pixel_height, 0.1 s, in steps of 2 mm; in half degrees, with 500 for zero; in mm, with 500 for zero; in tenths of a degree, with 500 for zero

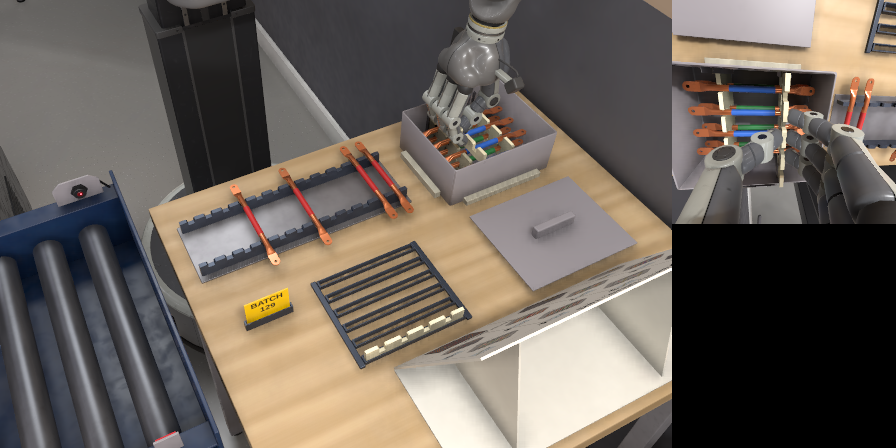R 208 775 911, -10 99 -5, -88 -12 -45, 0, tips 0 -13 175, 30 11 178, 0 11 178, -30 11 178. Base. Camera 1714, -1 75 66, 100 1 0

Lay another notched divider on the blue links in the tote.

R458123469500500500499t500517492i500491496m500490496r500490496 B500500500
